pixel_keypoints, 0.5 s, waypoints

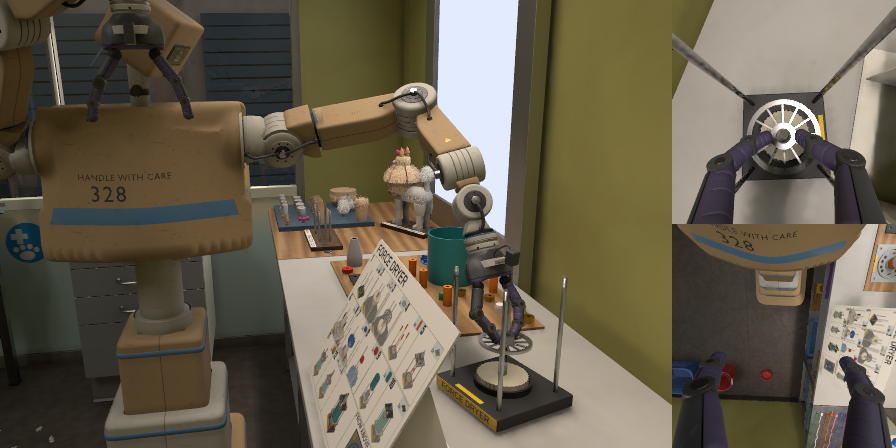R -313 -180 915, 2 97 25, 99 -6 16, 126, tips 0 -74 146, 0 74 147. L 297 192 1008, 21 97 -15, -90 13 -41, 23, tips 0 20 146, 0 -20 146. Base. Camera 576, -2 -97 -26

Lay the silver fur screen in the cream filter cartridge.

R298215500 L648586508658686511671682505t500485494i500523491 B500500500
